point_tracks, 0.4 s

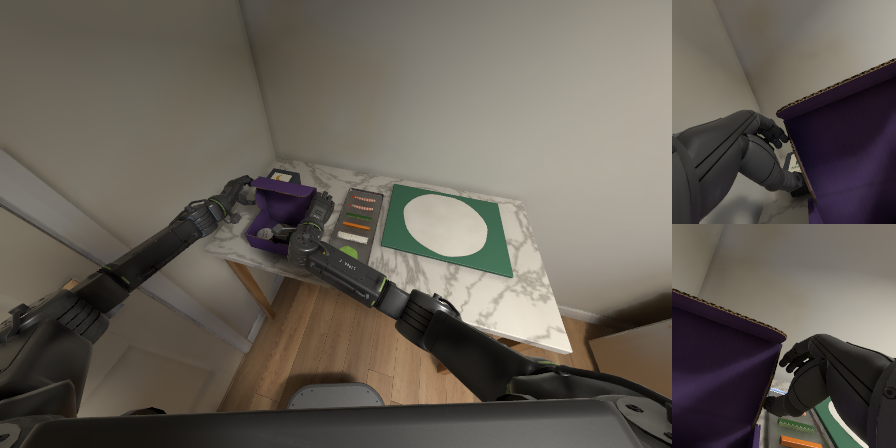R -61 -54 684, -9 -11 99, 43 -90 -6, 43, tips 13 12 104, 18 68 105, 3 67 105, -10 68 102, -23 70 92. L -261 -99 721, 42 2 91, 1 100 -3, 44, tips 13 -12 105, 17 -68 105, 4 -68 105, -10 -68 102, -23 -70 92. Base. Head -2 50. Camera 657, 0 -64 -77
0: (315.2, 206.8, 0.565)
1: (310.5, 214.7, 0.685)
2: (319.4, 195.9, 0.682)
3: (0.013, 0.012, 0.104)
4: (0.018, 0.068, 0.105)
5: (0.003, 0.067, 0.105)
6: (-0.010, 0.068, 0.102)
7: (-0.023, 0.070, 0.092)
10: (220.9, 185.6, 0.612)
11: (253.7, 202.0, 0.720)
12: (253.8, 182.3, 0.722)
13: (0.013, -0.012, 0.105)
14: (0.017, -0.068, 0.105)
15: (0.004, -0.068, 0.105)
16: (-0.010, -0.068, 0.102)
17: (-0.023, -0.070, 0.092)
base: (0.000, 0.000, 0.000)
head: (-0.030, 0.878)

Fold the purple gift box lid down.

0: (317.9, 200.9, 0.565)
1: (309.7, 216.5, 0.684)
2: (322.1, 189.6, 0.685)
3: (0.016, -0.005, 0.103)
4: (0.018, 0.077, 0.105)
5: (0.004, 0.078, 0.105)
6: (-0.010, 0.078, 0.102)
7: (-0.023, 0.079, 0.090)
10: (221.1, 180.0, 0.615)
11: (253.8, 203.9, 0.718)
12: (255.7, 176.1, 0.726)
13: (0.015, 0.006, 0.104)
14: (0.017, -0.078, 0.105)
15: (0.004, -0.078, 0.105)
16: (-0.010, -0.079, 0.102)
17: (-0.023, -0.078, 0.091)
head: (-0.028, 0.878)
